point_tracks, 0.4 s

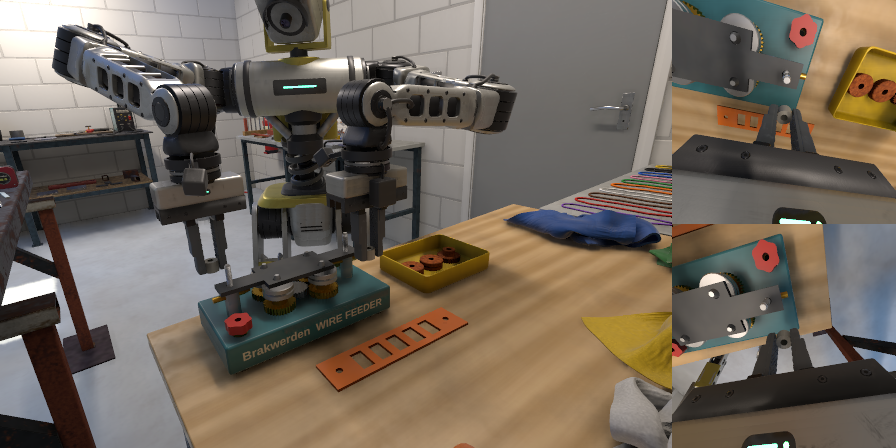R -179 54 538, 5 95 32, -84 21 -50, 19. L 49 38 565, 5 95 32, 84 -21 50, 19. Base. Camera 327, -5 -95 -32
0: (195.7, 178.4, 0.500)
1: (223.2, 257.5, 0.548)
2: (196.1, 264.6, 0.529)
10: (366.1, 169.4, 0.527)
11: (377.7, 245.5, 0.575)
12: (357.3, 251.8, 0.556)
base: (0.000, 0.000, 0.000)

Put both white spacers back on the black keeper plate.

0: (204.8, 152.5, 0.461)
1: (226.9, 241.7, 0.504)
2: (211.9, 245.4, 0.494)
10: (343.0, 135.4, 0.543)
11: (351.6, 213.3, 0.587)
12: (340.7, 216.0, 0.577)
